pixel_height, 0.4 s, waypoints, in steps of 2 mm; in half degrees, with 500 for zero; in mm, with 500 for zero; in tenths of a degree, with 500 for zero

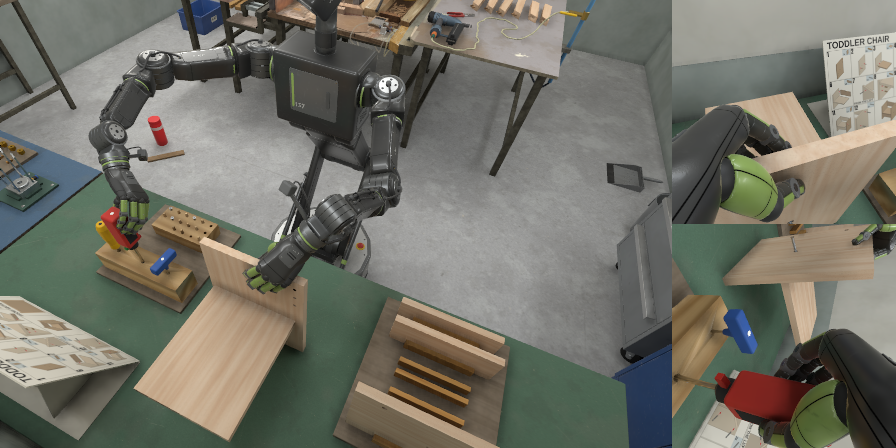R -484 749 589, -30 71 -64, 91 0 -43, 37, tips 16 18 125, 21 70 126, 4 70 125, -13 70 122, -27 69 109. L -138 690 434, -58 79 22, 43 6 90, 11, tips 18 -33 124, 23 -59 125, 6 -59 125, -13 -59 121, -27 -58 110. Base. Camera 1778, 4 77 64, 100 -6 0

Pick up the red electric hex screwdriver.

R122210540500500500486t498519496i500491498m499495499r500498499l500499500 L254275533502498498490t504451468i496528485m499514493r501506497l500504499 B500500500
